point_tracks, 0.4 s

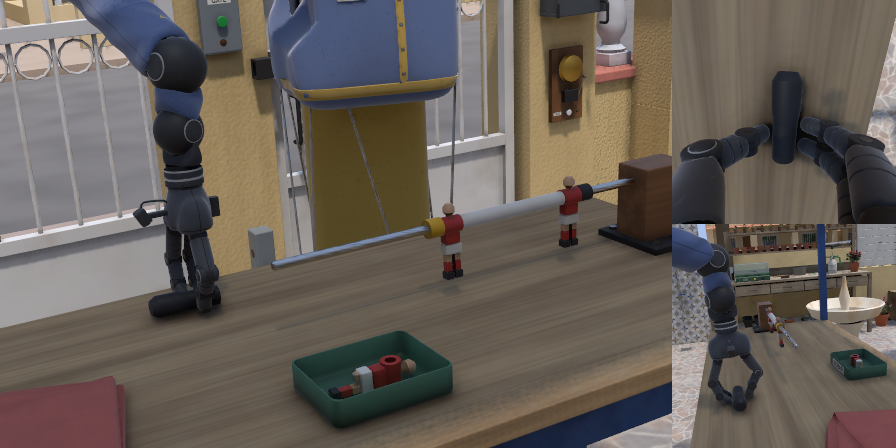R -219 112 1481, 7 97 25, -45 -19 87, 38, tips 0 -30 175, 15 30 177, -15 30 177. Camera 1378, -7 -95 -31
0: (188.2, 220.4, 1.451)
1: (202.6, 298.3, 1.456)
2: (190.9, 289.0, 1.506)
3: (0.000, -0.030, 0.175)
4: (0.015, 0.030, 0.177)
5: (-0.015, 0.030, 0.177)

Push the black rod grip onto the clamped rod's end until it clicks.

0: (188.4, 220.7, 1.452)
1: (203.9, 299.5, 1.452)
2: (190.0, 288.4, 1.512)
3: (0.000, -0.036, 0.176)
4: (0.015, 0.035, 0.178)
5: (-0.015, 0.037, 0.179)
